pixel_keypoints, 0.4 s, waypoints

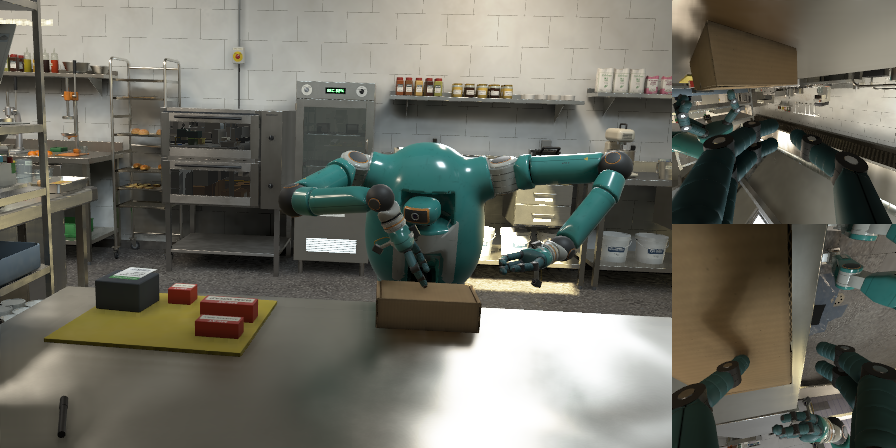R 225 133 1699, 48 85 23, 8 -30 95, 72, tips 0 -47 145, 12 43 146, -12 43 146. L 444 111 1660, -77 18 -61, 63 6 -77, 12, tips 0 15 145, 12 -14 147, -12 -14 146. Base. Camera 530, 3 -98 -18

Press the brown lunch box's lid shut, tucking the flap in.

R564519501585588500584565504t500496500i500504500m500504500 L699549500678565498666562502t500499500i500501500m500500500 B500500500
